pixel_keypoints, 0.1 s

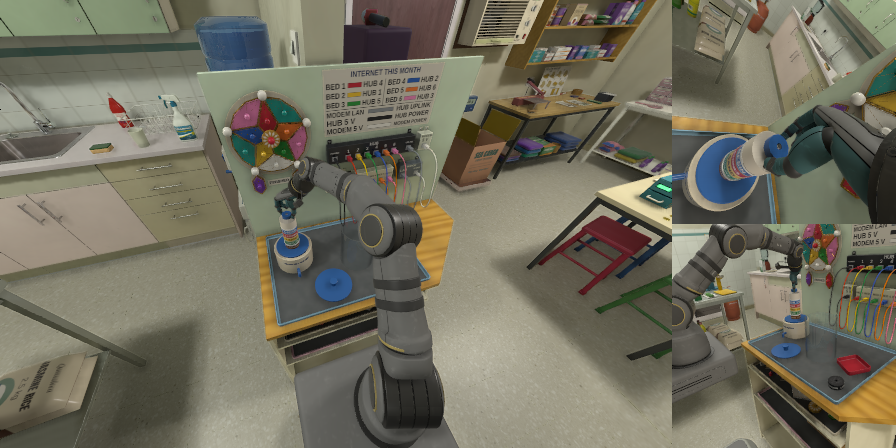R -167 -34 765, -1 72 70, -92 -28 28, 19, tips 14 18 105, 13 62 105, 5 37 61. Base. Head -18 44. Camera 766, 0 -72 -70

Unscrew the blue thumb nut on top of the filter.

R446438491453488483447475506t499495500i500505500m500500500 B500500500 E501500
